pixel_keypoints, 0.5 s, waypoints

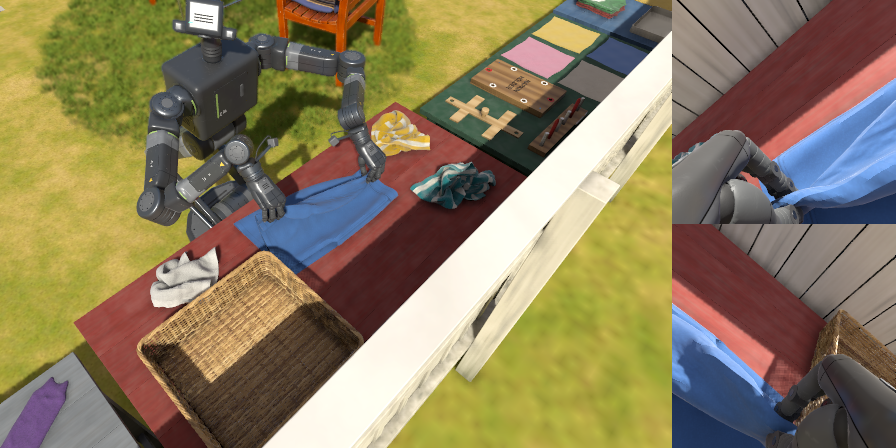R -177 -31 1319, -1 62 79, 72 55 -42, 1, tips 15 33 124, 21 49 125, 8 50 126, -13 48 122, -28 49 109. L 110 -154 1518, -2 61 79, -72 -56 41, 1, tips 16 -34 125, 22 -50 126, 8 -51 126, -13 -48 122, -28 -49 109. Base. Camera 1951, 2 -61 -79

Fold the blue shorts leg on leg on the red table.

R428447543430485538433489541t505537482i497480490m497489494r500499499l500501500 L531395512528433510530434513t504461480i497520490m497512493r500500500l500500500 B500500500
